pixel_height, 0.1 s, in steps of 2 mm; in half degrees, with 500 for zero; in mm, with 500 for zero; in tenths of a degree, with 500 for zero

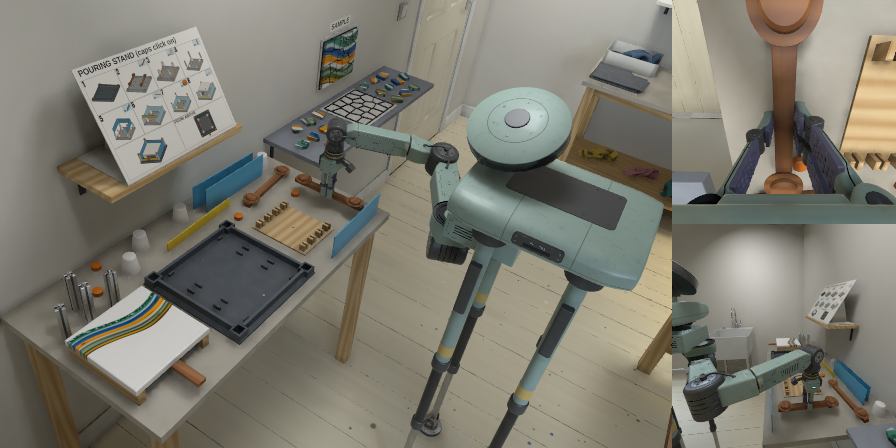R 113 1205 1708, 0 100 0, -53 0 -85, 23. Base. Camera 2085, 7 62 78, 99 -11 0

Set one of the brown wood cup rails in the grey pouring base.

R320194445500500500492 B500500500
